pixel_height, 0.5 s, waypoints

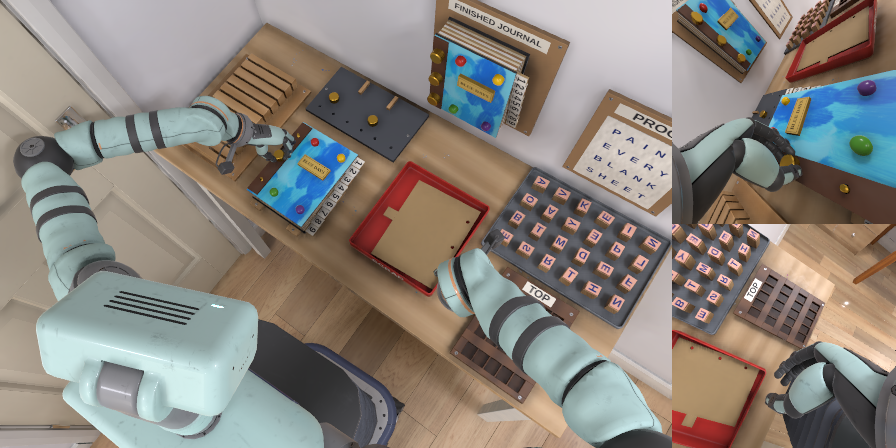R 74 867 227, -38 71 59, 39 71 -59, 20, tips 13 23 104, 20 56 105, 5 56 105. L -245 966 543, -2 100 0, -95 -2 -32, 13, tips 15 -27 104, 20 -52 105, 4 -55 105. Base. Camera 1029, -12 92 36, 99 12 0

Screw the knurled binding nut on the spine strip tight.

R442280162500500500501t500499500i500500500m500501500 L278153064499624499488t496494497i499502499m501504498 B500500500
